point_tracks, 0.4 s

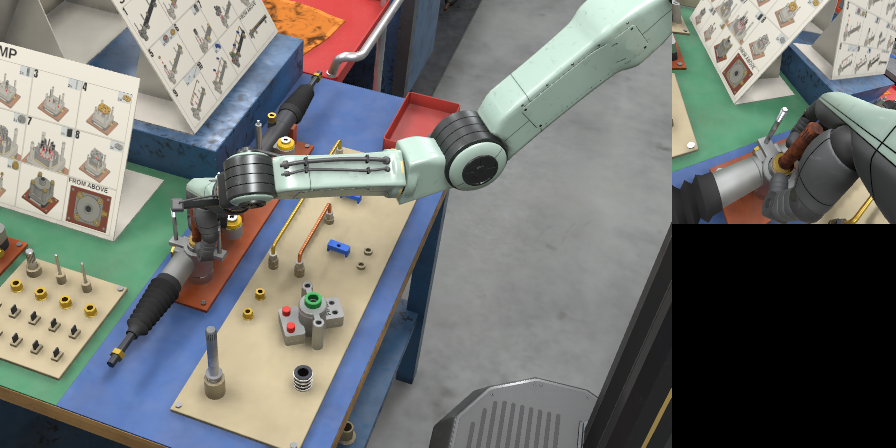R -236 30 1495, -24 76 61, -30 -65 70, 23, tips 23 27 129, 22 85 130, 8 52 90, -13 49 79. Camera 2034, 5 -73 -68
0: (207.1, 185.0, 1.422)
1: (198.7, 248.9, 1.480)
2: (193.8, 232.0, 1.510)
3: (0.023, 0.027, 0.129)
4: (0.022, 0.085, 0.130)
5: (0.008, 0.052, 0.090)
6: (-0.013, 0.049, 0.079)

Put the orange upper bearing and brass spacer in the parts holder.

0: (207.9, 190.2, 1.429)
1: (199.3, 253.6, 1.487)
2: (194.3, 236.7, 1.517)
4: (0.022, 0.086, 0.130)
6: (-0.013, 0.048, 0.079)
